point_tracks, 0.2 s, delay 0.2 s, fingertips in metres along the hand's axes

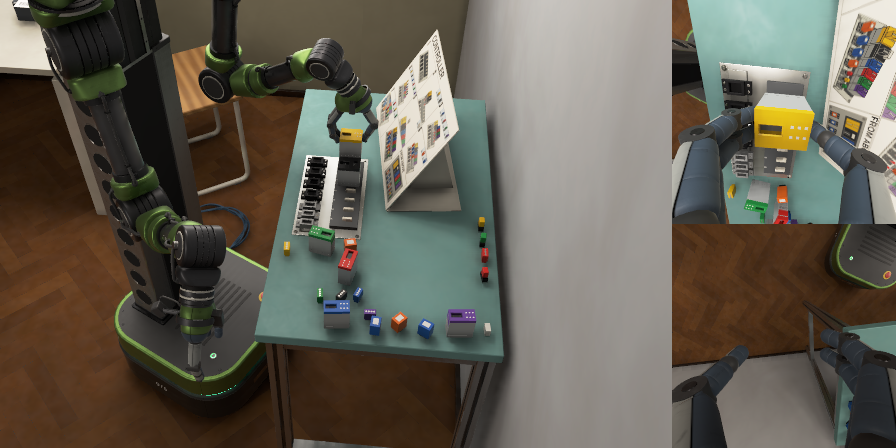R -245 242 1348, -1 68 73, 14 -72 68, 79, tips 0 -49 146, 12 48 147, -12 48 147. L 40 -224 1826, -2 68 73, 100 8 -5, 49, tips 0 32 144, 12 -34 146, -12 -34 146. Base. Camera 1303, 1 -68 -73
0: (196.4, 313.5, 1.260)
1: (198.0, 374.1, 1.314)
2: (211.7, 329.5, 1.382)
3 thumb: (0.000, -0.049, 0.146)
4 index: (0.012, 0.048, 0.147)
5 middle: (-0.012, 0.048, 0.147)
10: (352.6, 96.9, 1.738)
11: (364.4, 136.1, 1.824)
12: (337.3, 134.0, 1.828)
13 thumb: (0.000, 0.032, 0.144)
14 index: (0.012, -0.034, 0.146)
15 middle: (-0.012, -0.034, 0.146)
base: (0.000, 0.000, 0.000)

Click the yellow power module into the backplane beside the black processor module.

0: (196.3, 313.5, 1.260)
1: (197.8, 374.3, 1.314)
2: (211.6, 329.3, 1.382)
3 thumb: (0.000, -0.050, 0.146)
10: (351.7, 110.7, 1.769)
11: (360.7, 148.3, 1.856)
12: (339.9, 146.8, 1.859)
13 thumb: (0.000, 0.000, 0.132)
14 index: (0.012, -0.005, 0.138)
15 middle: (-0.012, -0.005, 0.138)
